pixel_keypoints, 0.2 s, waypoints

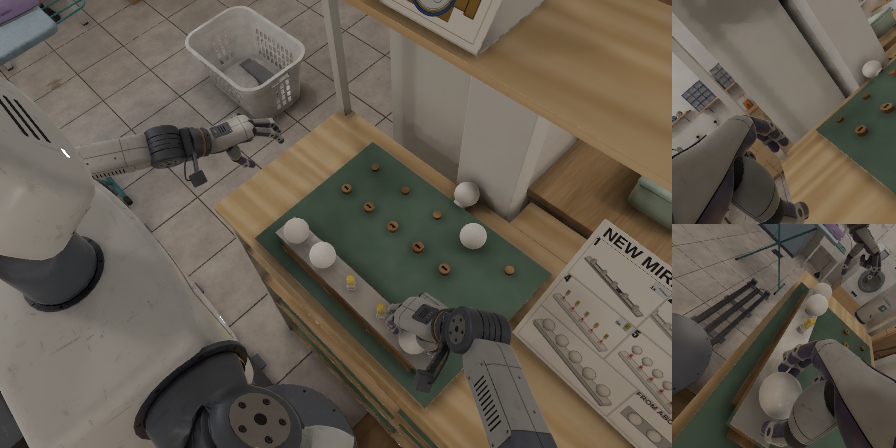R 144 212 960, 12 52 85, -72 -54 43, 60, tips 15 9 124, 24 84 125, 6 84 125, -10 40 66, -21 39 60. L -160 -165 1162, 51 23 83, -72 65 25, 71, tips 15 -4 124, 23 -90 125, 6 -90 125, -10 -40 66, -21 -39 60. Base. Camera 1022, -12 -51 -85

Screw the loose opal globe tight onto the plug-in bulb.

R576633500596677508555661492t500500500i500500500m500500500r500500499l500500500 L392358500413412501443366499t500501500r500500500l500500500 B500500500
